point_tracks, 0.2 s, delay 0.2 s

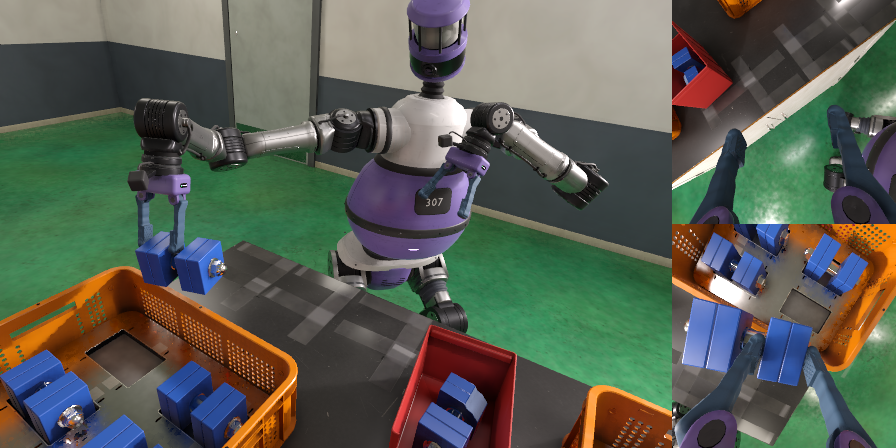R -311 31 711, -9 98 18, -96 -14 25, 47. L 241 -48 900, -47 87 13, -58 -42 69, 100. Camera 622, 6 -88 -48
0: (160.8, 172.6, 0.689)
1: (176.1, 243.0, 0.703)
2: (144.2, 237.4, 0.719)
10: (469.5, 154.0, 0.884)
11: (422.5, 192.0, 0.941)
12: (463.5, 212.4, 0.858)

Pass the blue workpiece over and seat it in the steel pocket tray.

0: (117.8, 183.5, 0.669)
1: (120.7, 256.4, 0.680)
2: (99.8, 246.5, 0.703)
10: (469.7, 153.9, 0.884)
11: (422.6, 191.8, 0.942)
12: (463.7, 212.3, 0.858)
